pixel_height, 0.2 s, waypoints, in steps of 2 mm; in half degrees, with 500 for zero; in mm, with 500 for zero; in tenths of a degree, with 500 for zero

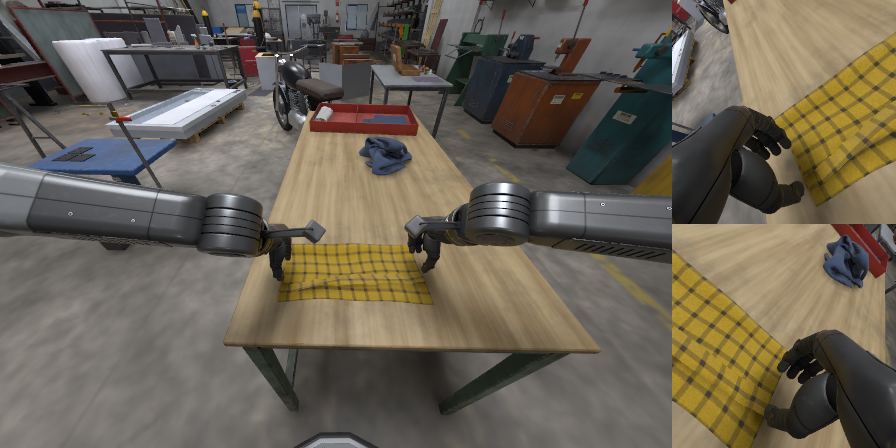R 189 393 324, 0 100 -5, -12 5 99, 41, tips 15 19 124, 21 75 125, 4 75 126, -12 76 122, -28 77 109. L -116 393 303, 1 100 -5, 1 -5 -100, 41, tips 15 -19 125, 21 -74 126, 4 -75 126, -13 -76 122, -28 -77 109. Base. Camera 1269, 0 67 74, 100 0 0

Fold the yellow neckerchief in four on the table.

R411256422499500501501t500500500i500500500m500500500r500500500l500500500 L286266423499500498501t500501500i500500500m500500500r500500500l500500500 B500500500
